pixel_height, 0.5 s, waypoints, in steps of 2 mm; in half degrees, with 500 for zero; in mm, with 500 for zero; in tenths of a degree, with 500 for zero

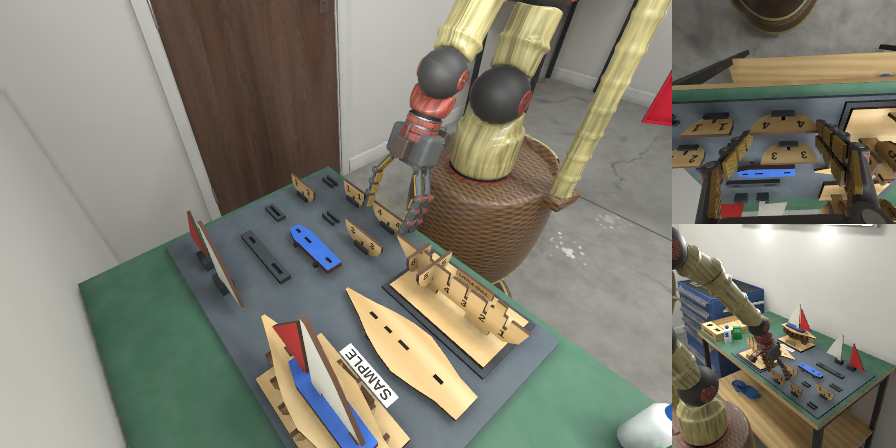R 89 503 560, -30 92 -23, 62 0 -79, 98. Base. Camera 1361, -2 69 73, 100 4 0

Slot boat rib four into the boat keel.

R394191463500485500490 B500500500
